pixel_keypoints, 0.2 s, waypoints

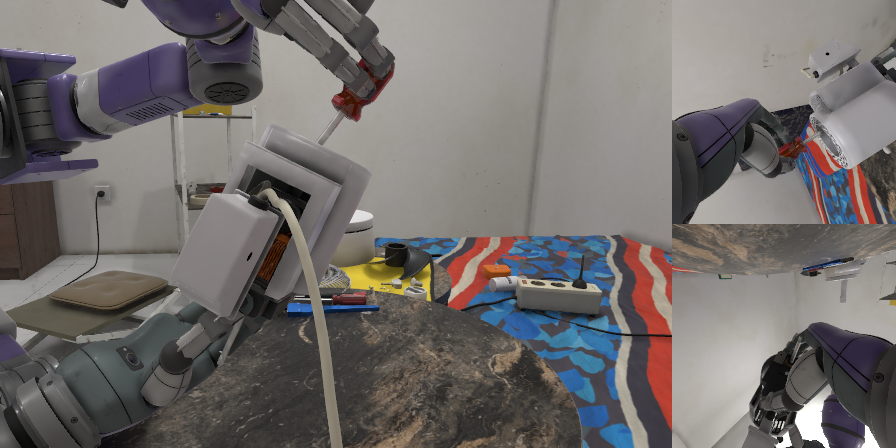R -62 53 364, 73 -67 -13, 22 4 98, 75, tips 22 4 124, 21 95 125, 4 94 125, -13 93 122. L 15 -110 349, 71 52 48, -33 -36 87, 19, tips 14 -30 124, 23 -64 125, 6 -64 124, -10 -43 55. Camera 375, 2 -97 -23

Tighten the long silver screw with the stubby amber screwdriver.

R310748500394608522435592482t497559481i500463497m500481497r501492500 L356115482500263483514265522t502484495i499509497m500506498r500500500
